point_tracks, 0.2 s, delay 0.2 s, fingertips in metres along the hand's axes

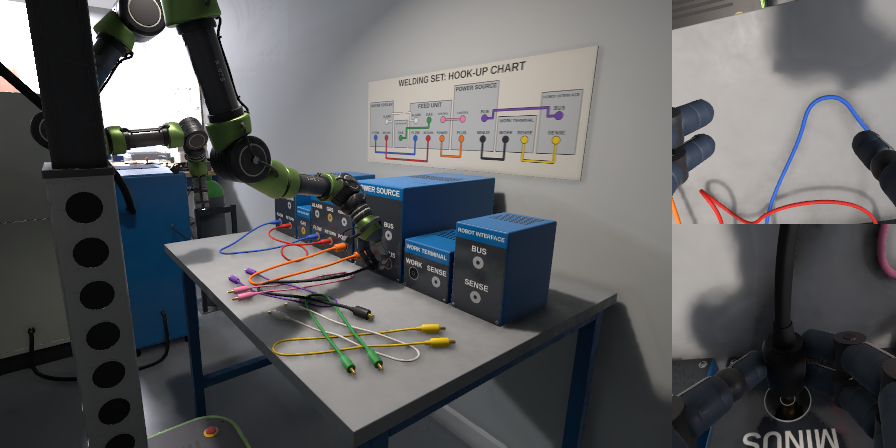R 118 115 1157, 25 89 39, -60 -18 78, 18, tips 0 -17 144, 12 18 146, -12 18 146. L -444 -73 1332, 6 97 24, -30 -21 93, 84, tips 0 51 145, 12 -50 146, -12 -50 147. Base. Camera 1230, 0 -97 -22
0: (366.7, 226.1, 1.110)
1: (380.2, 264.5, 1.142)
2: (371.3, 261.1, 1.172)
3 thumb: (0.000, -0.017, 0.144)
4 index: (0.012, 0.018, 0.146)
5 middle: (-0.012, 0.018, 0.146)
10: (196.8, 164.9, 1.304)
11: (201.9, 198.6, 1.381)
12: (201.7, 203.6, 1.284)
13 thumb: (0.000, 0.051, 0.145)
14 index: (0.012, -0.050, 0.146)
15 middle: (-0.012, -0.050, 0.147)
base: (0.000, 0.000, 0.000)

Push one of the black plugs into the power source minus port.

0: (372.7, 224.5, 1.120)
1: (384.1, 261.8, 1.158)
2: (378.5, 259.8, 1.176)
3 thumb: (0.000, 0.006, 0.133)
4 index: (0.012, -0.002, 0.138)
5 middle: (-0.012, -0.003, 0.137)
10: (196.8, 164.9, 1.304)
11: (202.0, 198.6, 1.381)
12: (201.7, 203.7, 1.284)
13 thumb: (0.000, 0.052, 0.145)
15 middle: (-0.012, -0.051, 0.147)
